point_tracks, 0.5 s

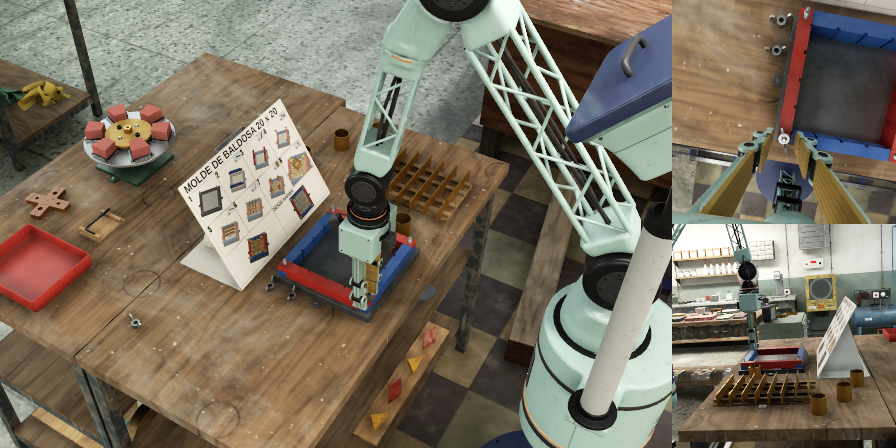R 68 157 1782, 0 73 68, 49 -60 64, 42. Base. Camera 1403, 0 -73 -68
0: (365.9, 254.8, 1.700)
1: (358.3, 300.4, 1.762)
2: (370.8, 282.8, 1.802)
base: (0.000, 0.000, 0.000)

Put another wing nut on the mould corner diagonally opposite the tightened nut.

0: (344.8, 245.7, 1.678)
1: (337.2, 292.6, 1.739)
2: (351.4, 274.3, 1.780)
